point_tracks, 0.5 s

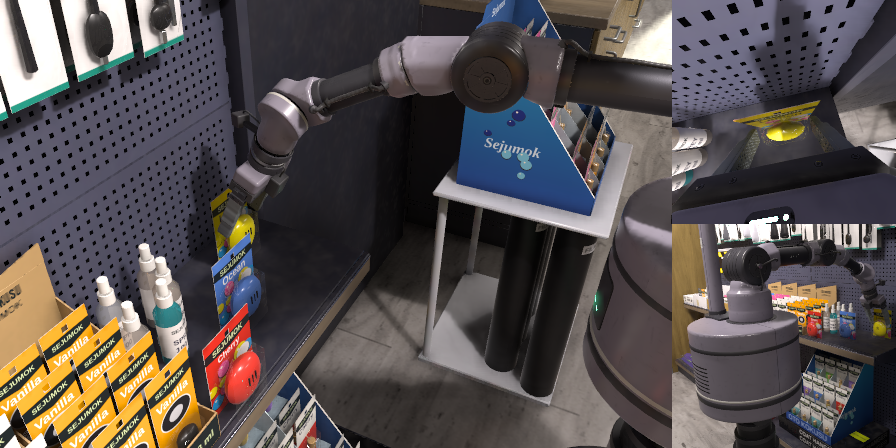R -174 -16 1159, -39 62 68, 46 -51 72, 86. Camera 749, 0 -82 -57
0: (260.2, 170.5, 1.077)
1: (223.1, 229.6, 1.120)
2: (256.0, 200.4, 1.197)

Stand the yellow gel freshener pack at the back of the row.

0: (260.8, 174.9, 1.083)
1: (224.7, 232.8, 1.128)
2: (255.6, 205.5, 1.201)
